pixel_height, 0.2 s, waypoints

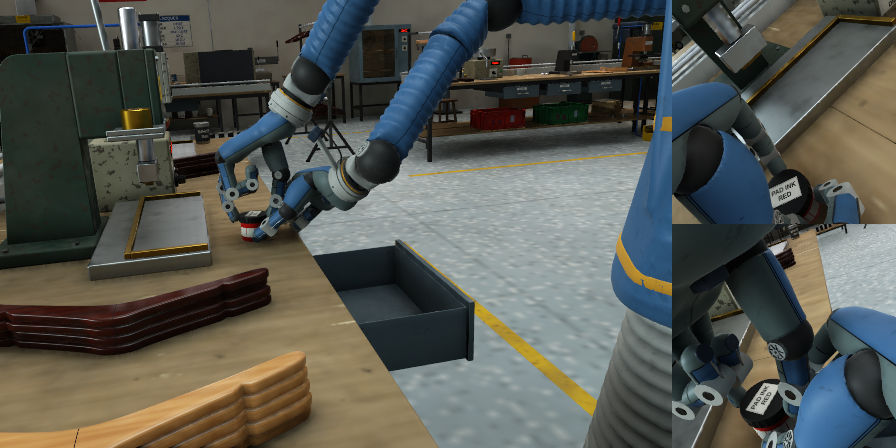R -172 358 1220, -77 63 -6, -7 0 100, 25, tips 28 42 198, 27 113 199, 11 73 101, -18 69 90. L -189 320 1221, -1 100 -1, 100 0 -5, 32, tips 25 -36 198, 26 -118 199, 11 -70 106, -18 -66 94. Camera 563, -1 28 96, 100 5 0

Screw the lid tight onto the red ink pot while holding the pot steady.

R262227205500500500485t502529492i505470492m500500500r500500500 L254210244501549499485t500494500i501506499m500500499r500500499
